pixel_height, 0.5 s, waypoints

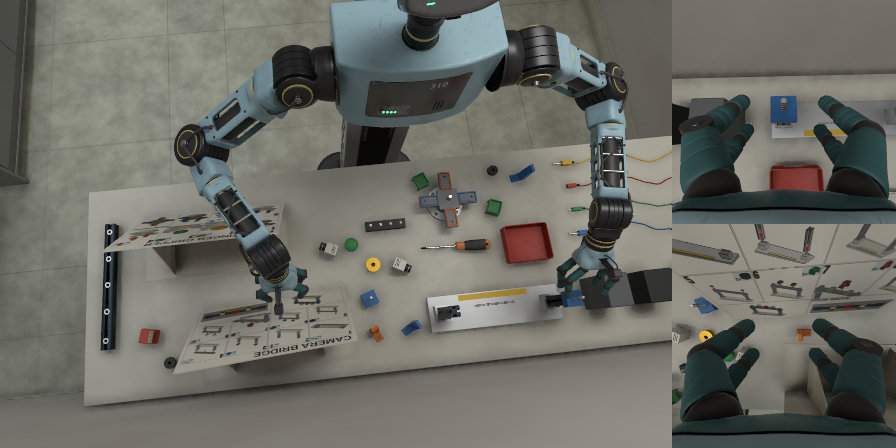R -116 1089 100, 4 98 -21, -99 2 -12, 59, tips 19 -38 131, 19 37 131, -19 38 131, -19 -37 131. L 619 1106 108, 5 75 -66, -100 0 -7, 70, tips 18 43 131, 19 -43 131, -19 -44 131, -19 44 131. Base. Camera 1315, 1 97 24, 100 -1 0

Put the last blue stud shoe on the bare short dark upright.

R251296242510503504500t500499500i500501500m500500500r500499500 L576260214493513501501t500501500i500500500m500500500r500501500 B500500500
